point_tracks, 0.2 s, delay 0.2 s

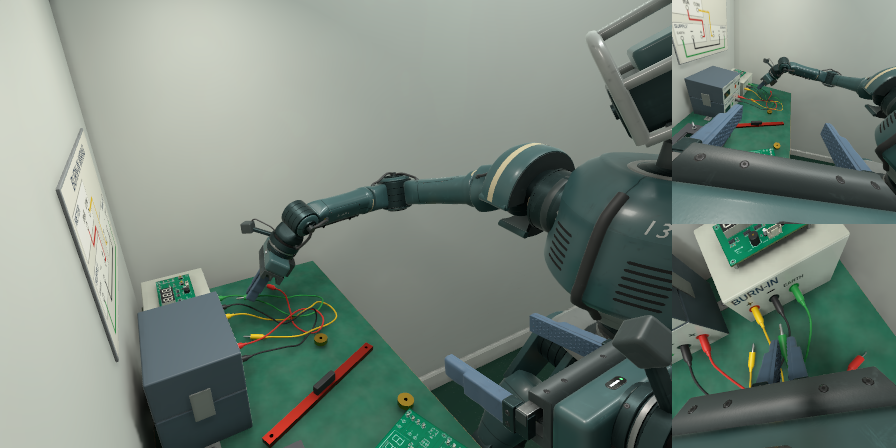R -188 155 877, -54 80 26, -20 -42 89, 10. L 169 125 397, -45 -18 88, 88 -24 40, 110. Base. Camera 586, -2 -90 -43
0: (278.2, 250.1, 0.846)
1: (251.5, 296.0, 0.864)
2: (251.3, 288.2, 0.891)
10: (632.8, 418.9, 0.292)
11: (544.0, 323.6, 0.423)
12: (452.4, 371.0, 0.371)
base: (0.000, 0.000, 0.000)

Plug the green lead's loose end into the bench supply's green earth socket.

0: (288.0, 269.4, 0.768)
1: (259.4, 320.6, 0.782)
2: (257.7, 314.5, 0.800)
10: (632.9, 419.0, 0.292)
11: (544.0, 323.7, 0.423)
12: (452.5, 371.2, 0.371)
